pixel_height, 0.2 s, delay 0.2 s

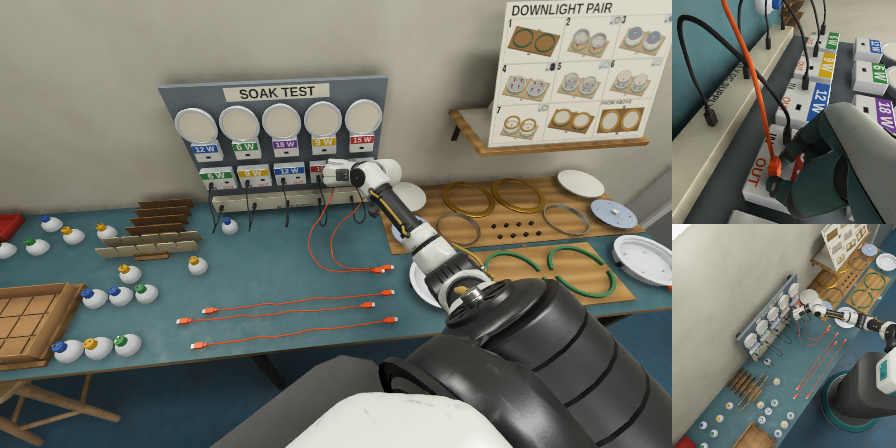R -10 561 669, -12 57 81, -99 -3 -13, 1, tips 16 36 123, 16 58 126, 7 45 63, -10 43 56, -22 42 51. Base. Head -36 50. Camera 717, 0 76 65, 100 0 0

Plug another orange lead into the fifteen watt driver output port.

R332175156500500500504t500497500i500503500m500500500r500500500l500500500 B500500500
